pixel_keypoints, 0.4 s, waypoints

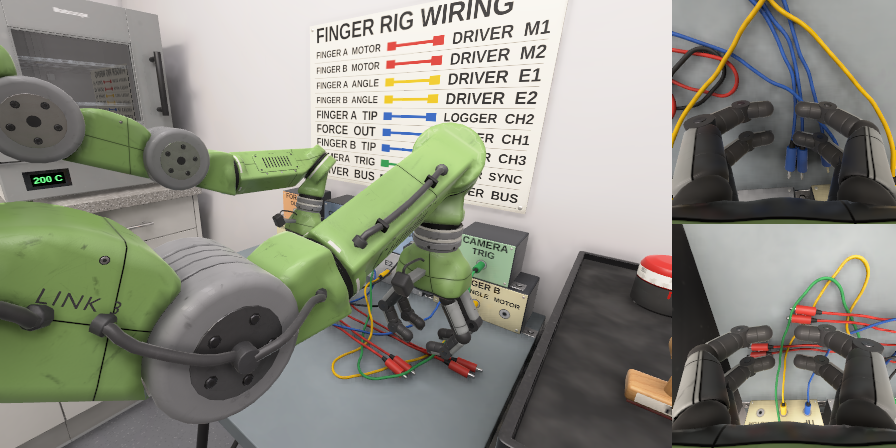R 127 167 480, -1 95 32, -76 -22 61, 21, tips 19 -18 131, 18 18 131, -18 18 131, -18 -18 131. L -93 112 797, -19 97 15, -69 -24 69, 20, tips 19 18 131, 18 -18 131, -18 -18 131, -18 18 131. Base. Camera 370, 1 -95 -32

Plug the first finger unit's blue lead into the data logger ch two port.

R597560502599680505576664499t500500500i500501500m500501500r500500500 L471500498458570494466576501t499501500i500499500m500499500r500501501 B501500500
